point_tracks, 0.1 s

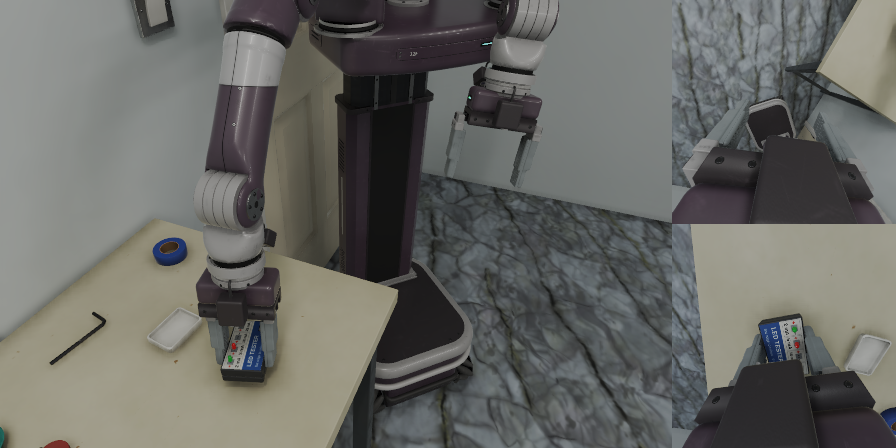R -121 173 624, 0 90 43, -100 -3 7, 54. L 229 -79 714, -13 90 41, -99 -14 1, 94. Camera 559, -1 -79 -61
0: (237.3, 275.7, 0.572)
1: (272.7, 352.6, 0.621)
2: (218.5, 349.9, 0.626)
10: (504.5, 92.8, 0.664)
11: (446.3, 166.4, 0.715)
12: (519.3, 177.0, 0.714)

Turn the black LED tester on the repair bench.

0: (259.8, 255.5, 0.595)
1: (292.1, 327.4, 0.650)
2: (245.9, 331.5, 0.646)
10: (485.6, 106.5, 0.674)
11: (423.7, 174.0, 0.722)
12: (496.4, 194.5, 0.704)
